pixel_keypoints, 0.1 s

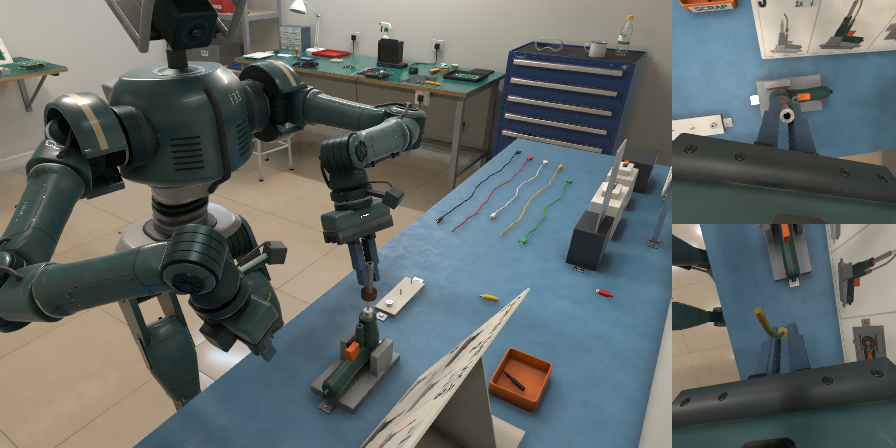R -103 174 705, 25 65 72, 81 27 -52, 11. L 54 87 852, 20 96 19, -81 27 -51, 12. Base. Camera 1477, 0 -88 -47

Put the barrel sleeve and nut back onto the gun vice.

R391615500421679496431688504 L517487510527591513535585506
